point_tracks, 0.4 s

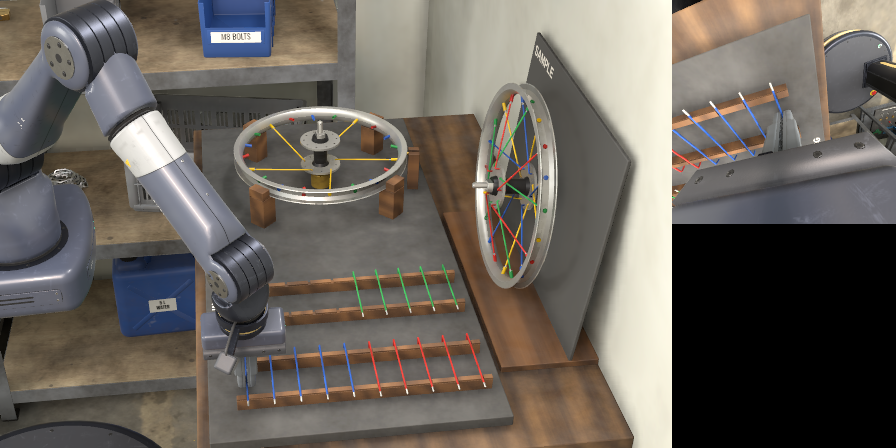R -127 216 1449, -2 71 70, -99 7 -10, 2. Base. Camera 1036, 0 -83 -56
0: (241.7, 320.9, 1.365)
1: (253.2, 375.0, 1.450)
2: (237.5, 376.4, 1.448)
base: (0.000, 0.000, 0.000)

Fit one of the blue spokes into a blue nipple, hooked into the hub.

0: (240.9, 312.5, 1.359)
1: (252.0, 367.6, 1.444)
2: (237.5, 368.9, 1.442)
